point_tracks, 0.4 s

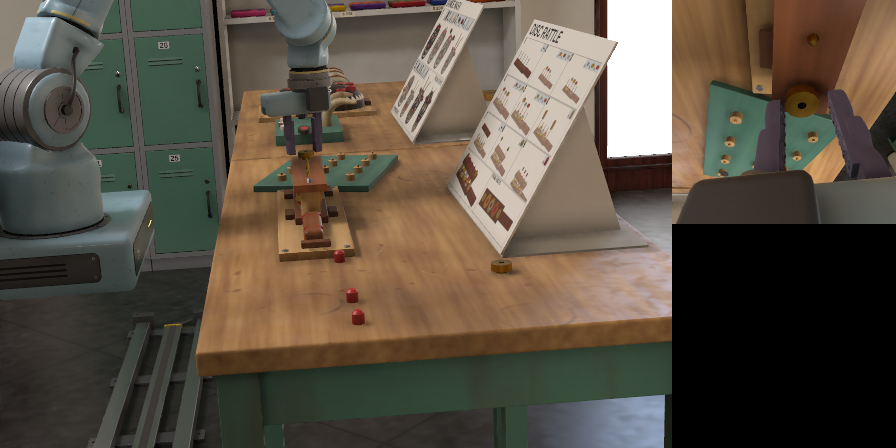R -36 -127 1789, 6 97 24, -94 14 -32, 32. Base. Camera 405, -6 -97 -25
0: (307.7, 68.0, 1.760)
1: (327.9, 141.3, 1.797)
2: (297.1, 145.1, 1.781)
base: (0.000, 0.000, 0.000)

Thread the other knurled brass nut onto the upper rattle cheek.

0: (324.1, 58.4, 1.705)
1: (342.5, 133.7, 1.749)
2: (315.4, 138.8, 1.719)
